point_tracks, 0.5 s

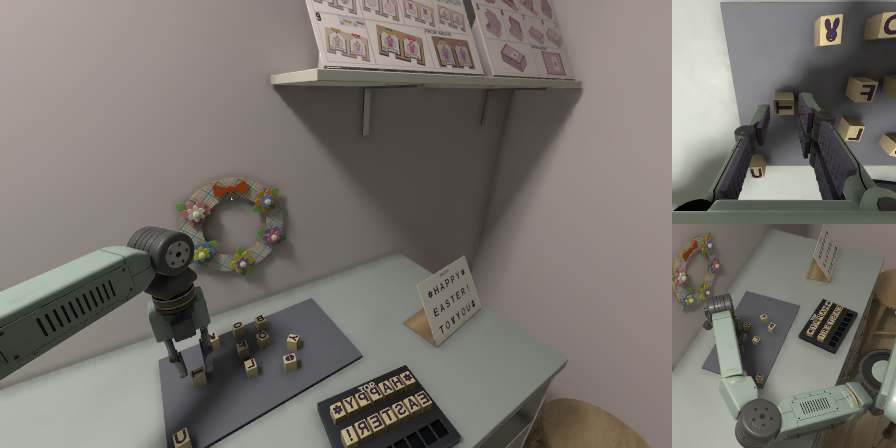R -271 264 543, 0 91 41, 84 -22 49, 31. Base. Camera 532, 0 -91 -41
0: (179.1, 312.1, 0.493)
1: (178.7, 367.2, 0.531)
2: (207.4, 354.9, 0.556)
base: (0.000, 0.000, 0.000)

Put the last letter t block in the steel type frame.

0: (182.4, 322.2, 0.504)
1: (181.8, 375.7, 0.541)
2: (209.8, 363.1, 0.566)
